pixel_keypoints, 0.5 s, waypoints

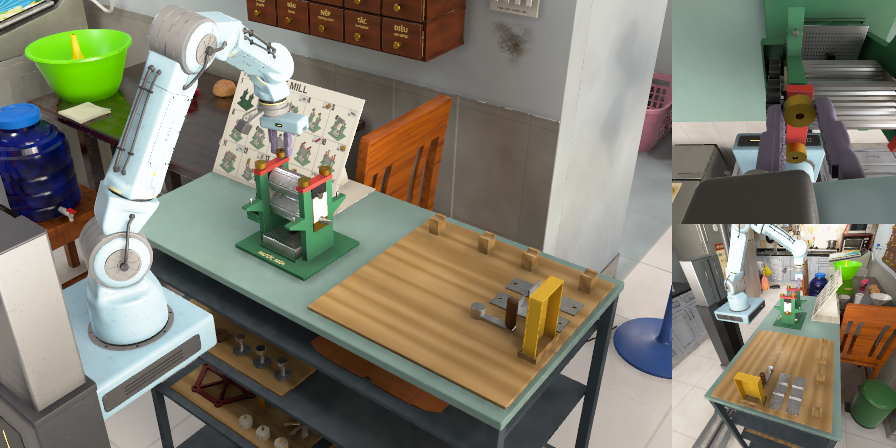R -134 -172 1715, 3 85 52, 88 22 -42, 25. Base. Camera 955, -3 -86 -52

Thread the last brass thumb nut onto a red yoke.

R441311503445383503444388504 B500500500
